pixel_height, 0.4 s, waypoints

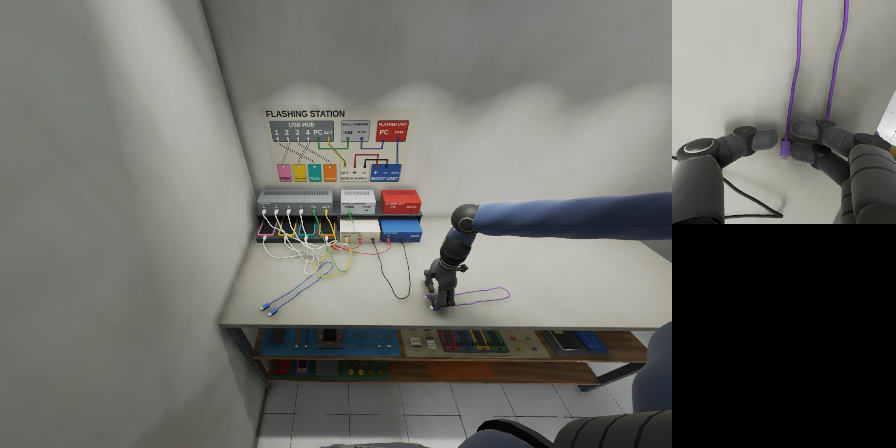R 365 758 475, 0 100 -1, 14 -1 -99, 13, tips 0 -19 158, 15 17 160, -15 18 159. Base. Camera 761, 0 65 76, 100 0 0

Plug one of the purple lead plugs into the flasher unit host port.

R432295002501500500495t500504500i500495500m500496500 B500500500
